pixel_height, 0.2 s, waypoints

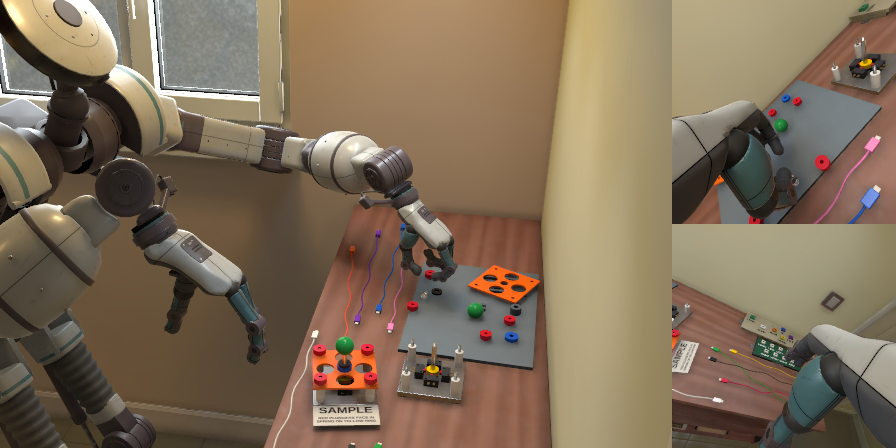R -170 740 1108, 0 100 0, 92 0 -40, 119, tips 21 -14 152, 30 130 154, 6 130 155. L 208 993 1716, 0 100 0, -86 0 52, 11, tips 24 -36 133, 26 -81 135, 8 -54 93. Base. Camera 1059, 0 45 89, 100 -1 0

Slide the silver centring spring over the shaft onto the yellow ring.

R214333319500500500500 L425280051500499500501t500500500i500500500m500500499 B500500500
